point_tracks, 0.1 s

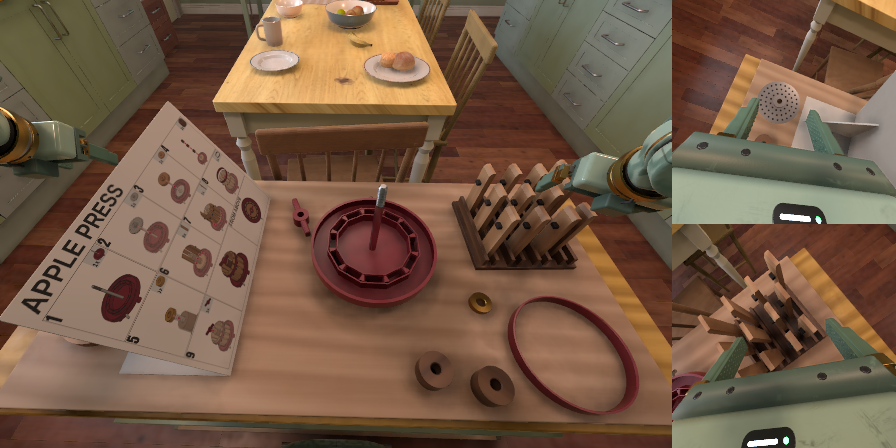R 427 -48 488, 24 10 96, 90 35 -26, 110. L -440 -113 495, -8 0 100, 99 -10 8, 67. Base. Head 1 51. Camera 546, 0 -62 -78
0: (633.3, 177.3, 0.373)
1: (538.5, 183.8, 0.505)
2: (622.7, 207.6, 0.471)
10: (14.3, 139.0, 0.375)
11: (112.4, 157.4, 0.498)
12: (60.4, 161.5, 0.491)
base: (0.000, 0.000, 0.000)
head: (0.016, 0.899)

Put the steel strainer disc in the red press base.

0: (633.3, 177.3, 0.373)
1: (538.6, 183.9, 0.505)
2: (622.8, 207.6, 0.471)
10: (45.2, 165.8, 0.427)
11: (129.7, 176.4, 0.548)
12: (84.9, 177.9, 0.546)
